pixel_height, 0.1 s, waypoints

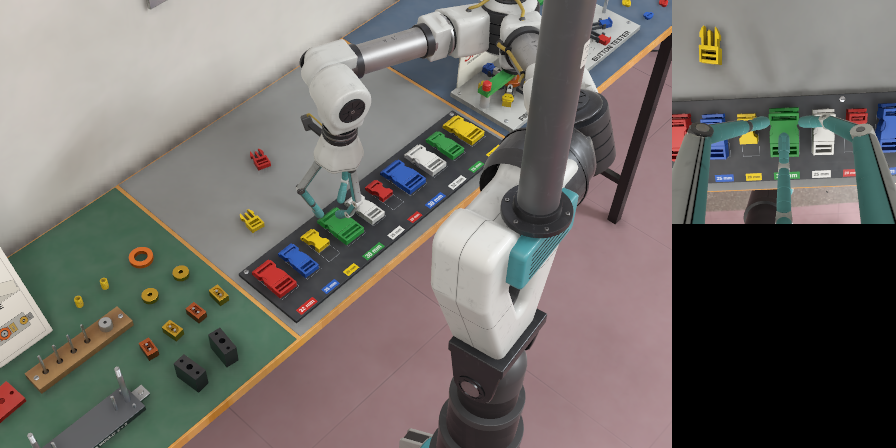R -19 1313 1165, -4 100 5, 97 3 22, 30, tips 0 -29 200, 25 14 200, -6 3 200. Camera 1362, -1 76 65, 100 1 0

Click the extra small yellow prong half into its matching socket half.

R282212049500505501501t500500500i500500500m500500500
